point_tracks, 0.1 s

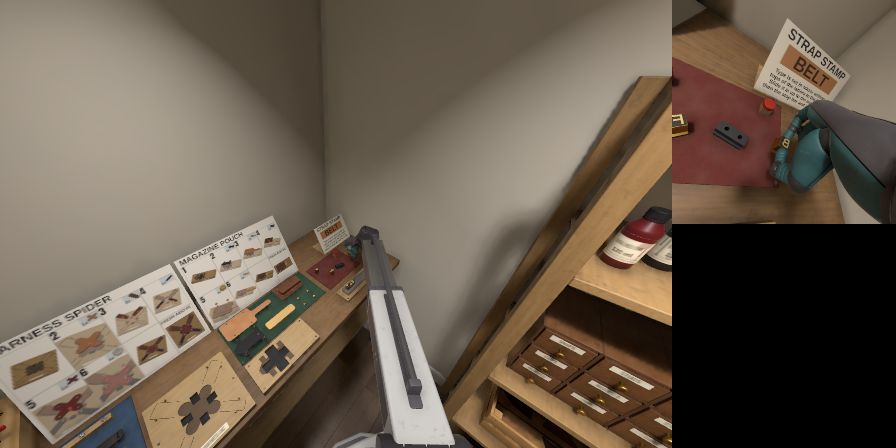R 77 160 1149, 0 83 56, -45 -50 74, 0, tips 18 34 104, 20 60 104, 7 32 75, -9 29 69, -16 30 59. Base. Camera 1628, 0 -83 -56
0: (350.9, 235.6, 1.082)
1: (350.9, 255.4, 1.142)
2: (349.0, 253.0, 1.156)
3: (0.018, 0.034, 0.104)
4: (0.020, 0.060, 0.104)
5: (0.007, 0.032, 0.075)
6: (-0.009, 0.029, 0.069)
7: (-0.016, 0.030, 0.059)
base: (0.000, 0.000, 0.000)

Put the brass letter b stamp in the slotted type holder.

0: (353.6, 236.3, 1.069)
1: (353.6, 256.3, 1.129)
2: (351.4, 253.9, 1.143)
3: (0.019, 0.041, 0.100)
4: (0.021, 0.051, 0.099)
5: (0.007, 0.032, 0.072)
6: (-0.009, 0.028, 0.066)
7: (-0.016, 0.031, 0.059)
